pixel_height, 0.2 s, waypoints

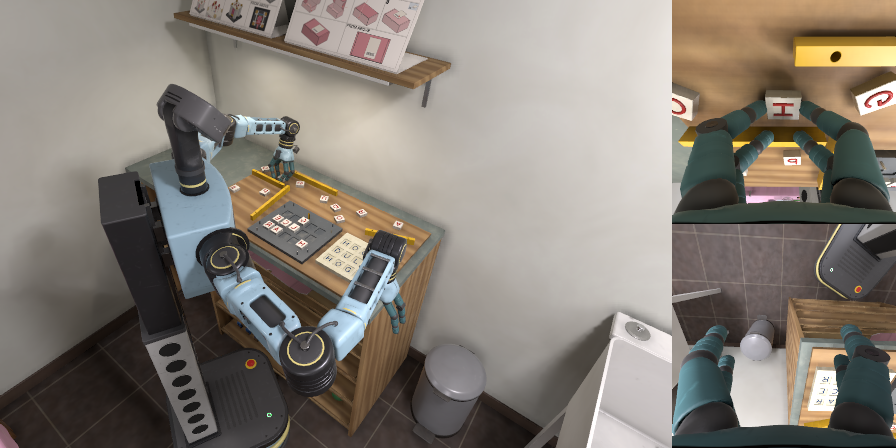R 143 804 630, 0 100 0, -83 0 55, 112, tips 19 -66 131, 19 66 131, -19 66 131, -19 -66 131. L -192 931 1430, -18 96 -23, 80 0 -60, 30, tips 19 22 131, 19 -24 132, -19 -19 131, -19 19 131. Base. Camera 967, 3 64 77, 100 -5 0

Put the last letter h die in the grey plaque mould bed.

R375310163t500500500i500500500m500500500r500500500 L279174043499500499482t500472486i500543476m500535479r500464479 B500500500
